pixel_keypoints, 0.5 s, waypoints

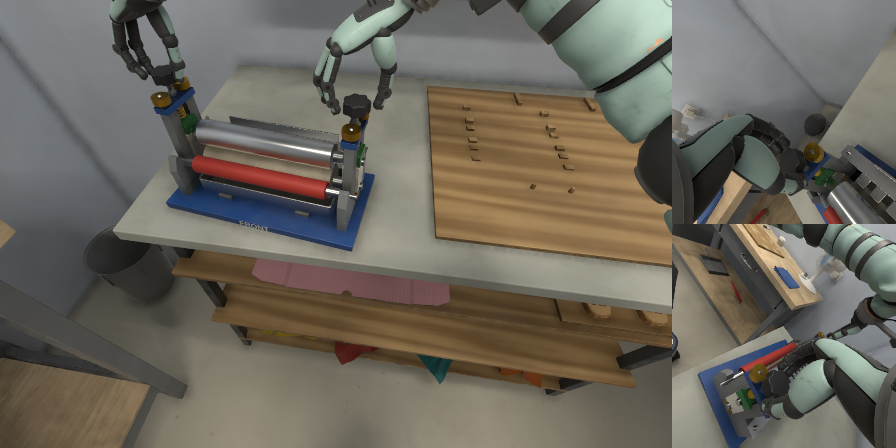R 26 -151 382, 2 63 78, -100 7 -3, 41, tips 12 12 104, 18 65 105, 4 66 105. L -245 -215 432, 1 65 76, 93 26 -24, 41, tips 13 -12 104, 18 -66 105, 3 -67 105. Base. Head 0 34. Camera 402, 0 -62 -78

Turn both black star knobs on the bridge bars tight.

R522143496542314501497320495t500502500i500499500m500499500 L277121496343273501308267492t500498500i500502500m500502500 B500500500
